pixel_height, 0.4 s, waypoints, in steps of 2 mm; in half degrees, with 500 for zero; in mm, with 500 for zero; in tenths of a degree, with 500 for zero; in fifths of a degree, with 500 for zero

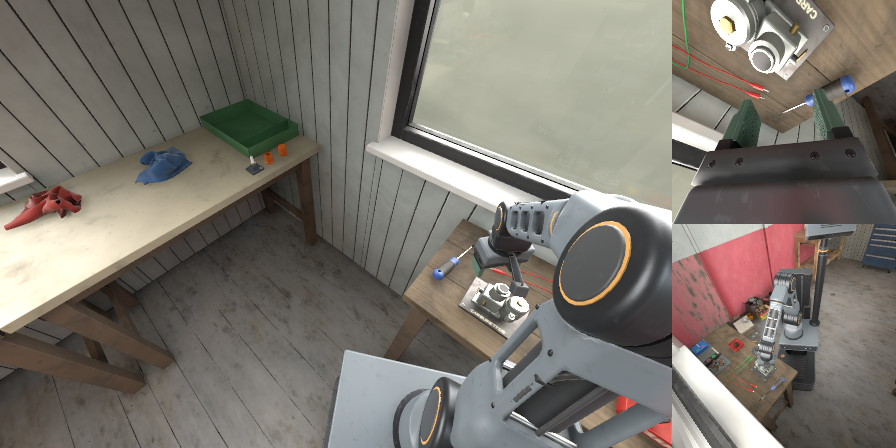R 392 540 331, 22 97 6, -97 22 -6, 66. Base. Head 12 49. Camera 1476, 0 75 66, 100 0 0

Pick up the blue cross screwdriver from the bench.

R480258466485422476500 B500500501
